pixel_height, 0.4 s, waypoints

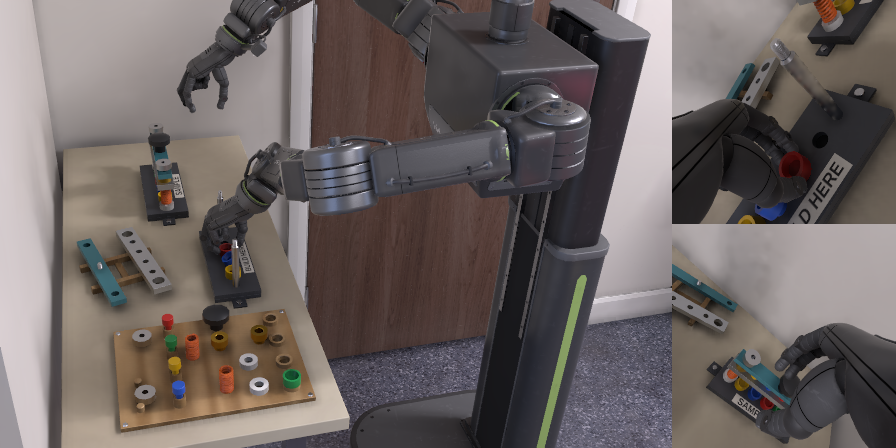R -218 641 1429, 0 100 0, -96 0 -27, 40, tips 13 13 104, 20 66 105, 5 66 105, -9 34 55, -18 32 50. L -164 832 1234, 0 100 0, 100 0 -7, 19, tips 13 -22 105, 21 -55 106, 5 -54 105, -9 -36 47, -18 -35 43. Base. Camera 856, 2 53 85, 100 -4 0

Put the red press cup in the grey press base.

R205104214500500500501t500500500i500500500m500500500r500500500l501500500 L225246023500500500491t501496499i499503499m500501500r500501500l501501501 B500500500
